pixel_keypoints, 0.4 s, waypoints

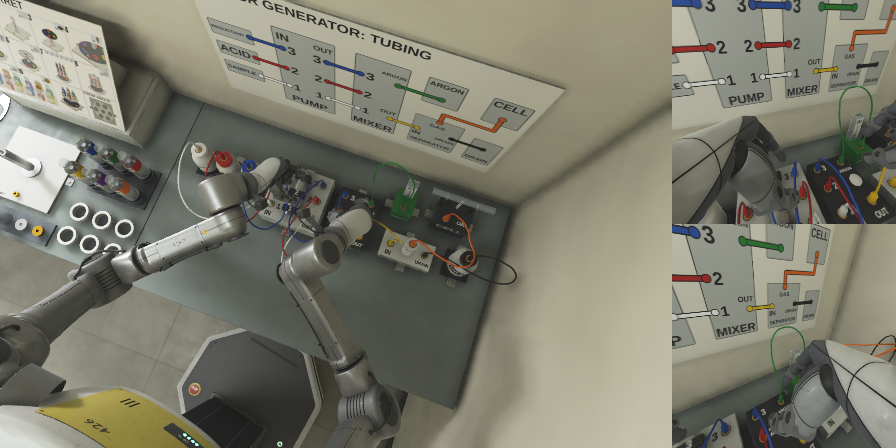R 26 -42 1051, -16 -28 95, 93 -36 6, 26, tips 14 22 134, 17 80 135, 7 47 80, -11 43 71. L -98 -91 1090, 50 35 79, -34 92 -20, 26, tips 14 -21 134, 16 -80 135, 7 -47 80, -11 -44 71. Base. Camera 1231, 0 -23 -97

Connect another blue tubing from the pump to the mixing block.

R511542442492531451511515451t500500500i500500500m500500500r500500500 L415459455440503464447473465t500500500i500500500m500500500r500500500 B500500500
